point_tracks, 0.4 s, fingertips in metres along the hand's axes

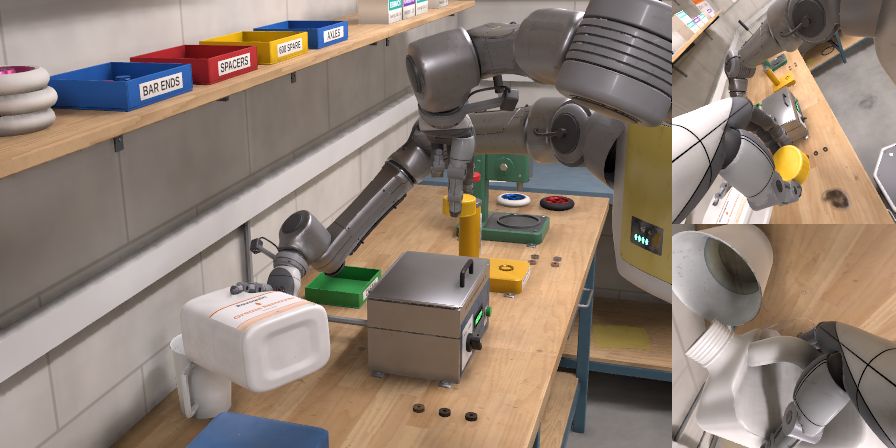R -167 178 1571, -56 25 -79, 19 97 17, 104, tips 8 -13 131, 26 119 132, 7 117 134, -10 120 128. L 174 -34 1272, 4 95 30, -19 30 -94, 40, tips 14 -22 134, 25 -78 135, 7 -77 135, -11 -46 60. Camera 853, -3 -95 -31
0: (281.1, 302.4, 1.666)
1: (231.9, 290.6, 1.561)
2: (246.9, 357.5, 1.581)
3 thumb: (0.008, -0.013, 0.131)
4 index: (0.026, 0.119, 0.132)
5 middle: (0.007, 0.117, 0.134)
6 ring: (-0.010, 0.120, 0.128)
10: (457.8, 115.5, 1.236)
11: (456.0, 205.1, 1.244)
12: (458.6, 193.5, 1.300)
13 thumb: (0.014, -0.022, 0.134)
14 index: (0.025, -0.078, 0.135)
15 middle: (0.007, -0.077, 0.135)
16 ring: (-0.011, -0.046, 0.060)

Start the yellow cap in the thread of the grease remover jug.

0: (281.4, 302.0, 1.665)
1: (232.4, 290.8, 1.561)
2: (247.2, 356.0, 1.580)
3 thumb: (0.008, 0.021, 0.134)
4 index: (0.024, 0.088, 0.139)
5 middle: (0.006, 0.099, 0.136)
6 ring: (-0.011, 0.114, 0.130)
10: (458.4, 115.2, 1.236)
11: (456.9, 203.3, 1.251)
12: (458.8, 194.7, 1.292)
13 thumb: (0.014, -0.047, 0.128)
14 index: (0.023, -0.064, 0.132)
15 middle: (0.007, -0.067, 0.131)
